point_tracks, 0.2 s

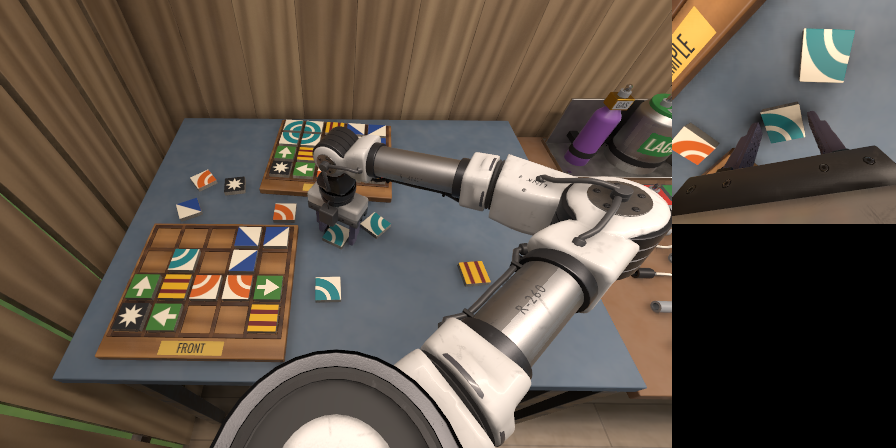R 4 17 718, 1 61 79, 86 40 -31, 64. Base. Head 0 52. Camera 595, 0 -62 -79
0: (336.6, 193.7, 0.623)
1: (320.4, 223.3, 0.731)
2: (353.6, 238.8, 0.705)
base: (0.000, 0.000, 0.000)
head: (0.001, 0.907)

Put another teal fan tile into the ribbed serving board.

0: (336.6, 193.6, 0.622)
1: (328.1, 226.8, 0.724)
2: (345.5, 234.9, 0.711)
